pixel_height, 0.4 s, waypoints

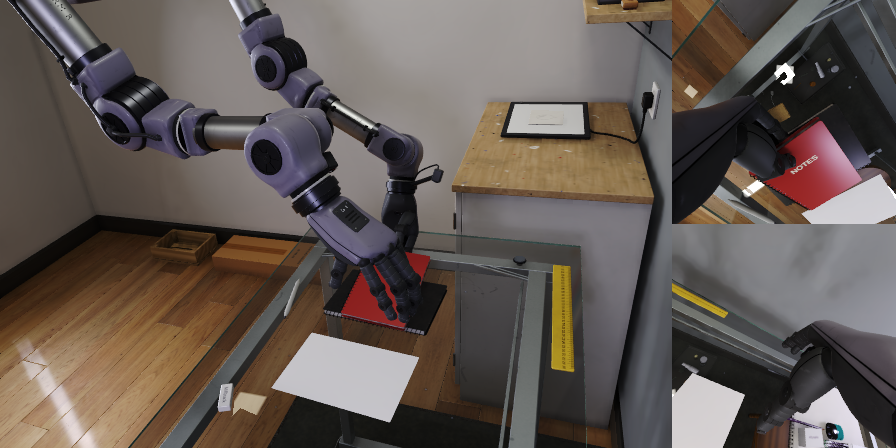R 7 413 580, 0 100 0, 85 0 -52, 96, tips 15 -12 123, 26 105 124, 5 106 125, -16 106 122, -40 102 103. L 69 586 930, -35 47 -81, -20 -88 -43, 7, tips 14 -32 124, 21 -54 126, 5 -54 126, -11 -54 122, -30 -55 110. Base. Camera 603, -5 47 88, 99 10 0

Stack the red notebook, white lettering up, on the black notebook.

R372290190500500500500 L398262004507500498493t504465484i498526487m500509495r500506497l499508498 B500500500
